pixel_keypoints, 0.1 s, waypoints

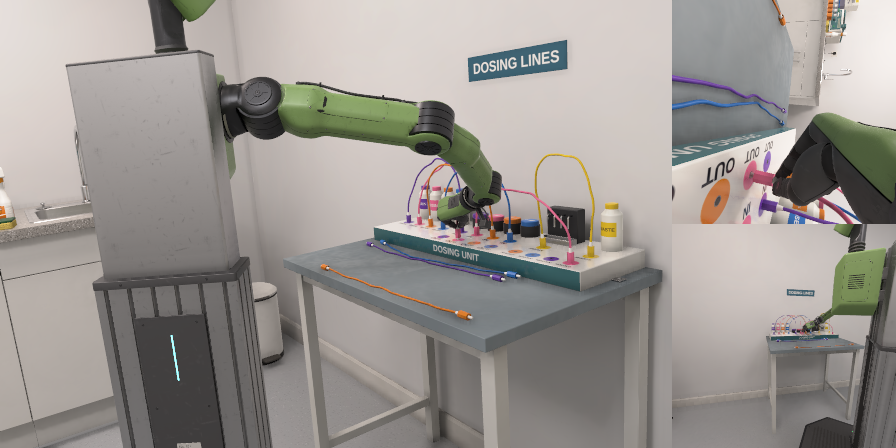R 330 3 1537, 36 40 84, -92 -2 40, 0, tips 14 39 124, 16 53 126, 7 44 66, -10 41 58. Base. Camera 1220, -9 -98 -19

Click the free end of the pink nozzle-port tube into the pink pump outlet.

R611475500624503499616503499t504534483i507465481m500500497r500501499 B500500500
